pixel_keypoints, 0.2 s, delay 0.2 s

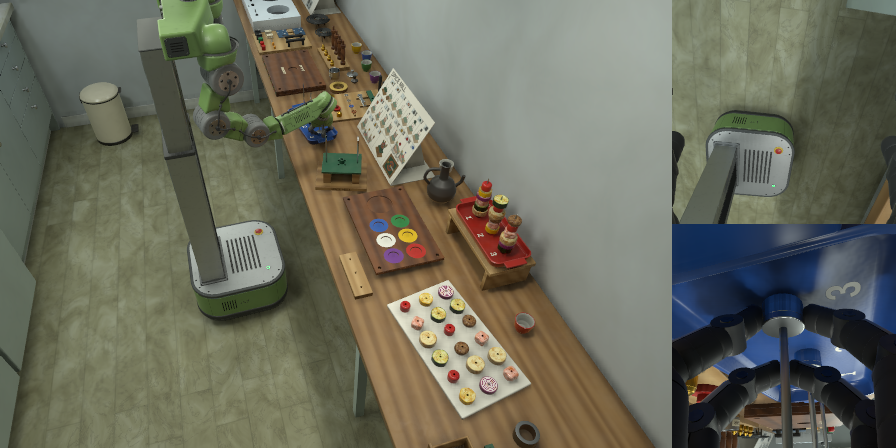R -73 -417 2186, -12 19 97, -98 11 -14, 18, tips 19 -17 147, 18 17 146, -18 6 142, -18 -6 142. L -631 -905 2496, 0 70 71, 92 -27 27, 126, tips 18 74 147, 18 -74 147, -18 -74 147, -18 74 147. Base. Camera 2141, 0 -70 -71

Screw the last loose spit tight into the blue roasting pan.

R475339502487358496482355502t500511496i500484494m500496498r500504498 L369192500388224500359232500 B500500500
